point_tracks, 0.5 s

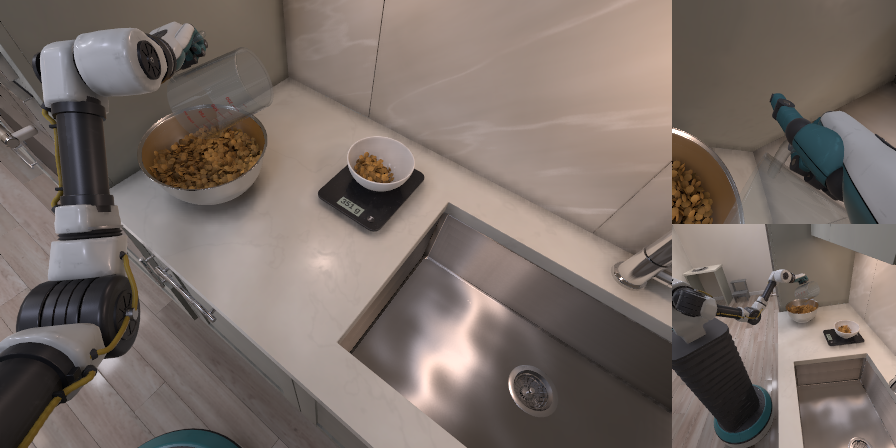R -255 -266 645, 22 13 97, -23 -96 18, 0, tips 66 95 79, 22 46 60, 5 46 58, -12 44 54, -29 46 54. Camera 1550, 4 -58 -81
0: (144.7, 32.7, 0.529)
1: (194.4, 80.5, 0.643)
2: (192.6, 70.7, 0.647)
3: (0.066, 0.095, 0.079)
4: (0.022, 0.046, 0.060)
5: (0.005, 0.046, 0.058)
6: (-0.012, 0.044, 0.054)
7: (-0.029, 0.046, 0.054)

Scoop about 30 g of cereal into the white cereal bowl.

0: (144.0, 31.3, 0.529)
1: (193.7, 79.5, 0.643)
2: (192.0, 69.7, 0.647)
3: (0.064, 0.096, 0.080)
4: (0.022, 0.047, 0.058)
5: (0.005, 0.047, 0.056)
6: (-0.013, 0.045, 0.052)
7: (-0.029, 0.047, 0.054)
